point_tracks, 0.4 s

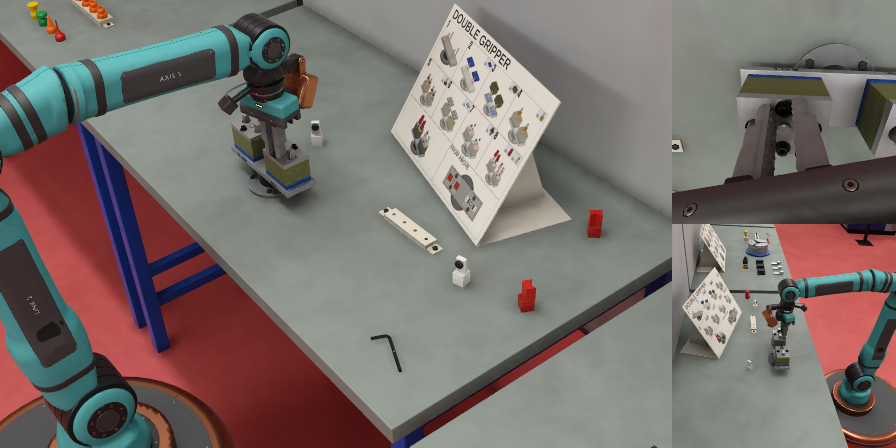R -114 -143 1813, 8 78 62, -77 -34 54, 15. Base. Camera 1119, -8 -78 -62
0: (266.4, 92.4, 1.739)
1: (281.3, 150.3, 1.803)
2: (267.9, 144.7, 1.822)
base: (0.000, 0.000, 0.000)

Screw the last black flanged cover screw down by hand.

0: (266.6, 92.3, 1.739)
1: (278.4, 149.2, 1.807)
2: (270.9, 145.8, 1.818)
